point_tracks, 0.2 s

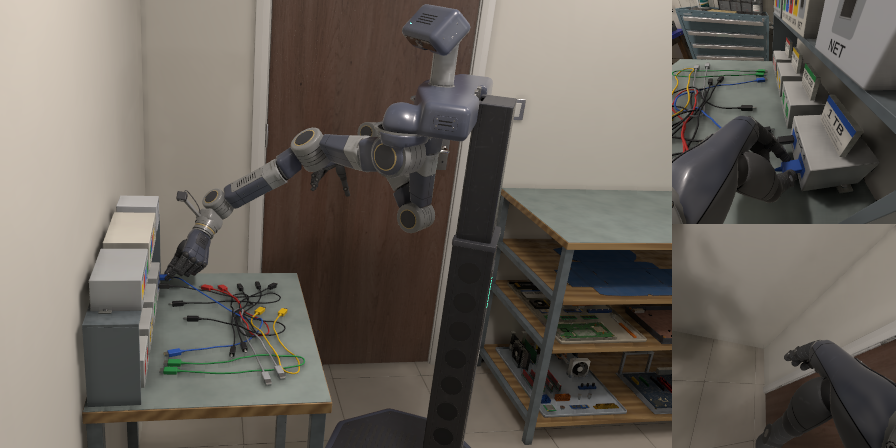R -18 -111 2239, -8 93 36, -95 -18 26, 96, tips 15 -12 123, 21 106 124, 4 106 125, -13 107 122, -28 104 102. L -437 131 1779, -67 74 6, -31 -36 88, 3, tips 15 -35 124, 16 -60 126, 7 -45 62, -10 -43 56, -22 -42 51. Base. Camera 834, 8 -93 -36
0: (332.3, 153.8, 2.197)
1: (346.3, 192.1, 2.225)
2: (312.8, 186.2, 2.254)
3: (0.015, -0.012, 0.123)
4: (0.021, 0.106, 0.124)
5: (0.004, 0.106, 0.125)
6: (-0.013, 0.107, 0.122)
7: (-0.028, 0.104, 0.102)
10: (198.0, 239.2, 1.771)
11: (167.3, 271.3, 1.789)
12: (168.2, 275.0, 1.769)
13: (0.015, -0.035, 0.124)
14: (0.016, -0.060, 0.126)
15: (0.007, -0.045, 0.062)
16: (-0.010, -0.043, 0.056)
17: (-0.022, -0.042, 0.051)
base: (0.000, 0.000, 0.000)

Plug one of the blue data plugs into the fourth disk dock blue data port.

0: (331.9, 153.9, 2.197)
1: (346.0, 192.1, 2.224)
2: (312.6, 186.3, 2.254)
10: (197.6, 239.6, 1.771)
11: (166.8, 271.6, 1.788)
12: (167.4, 274.9, 1.770)
13: (0.017, -0.042, 0.121)
14: (0.017, -0.051, 0.123)
15: (0.007, -0.045, 0.063)
16: (-0.010, -0.043, 0.055)
17: (-0.021, -0.042, 0.051)
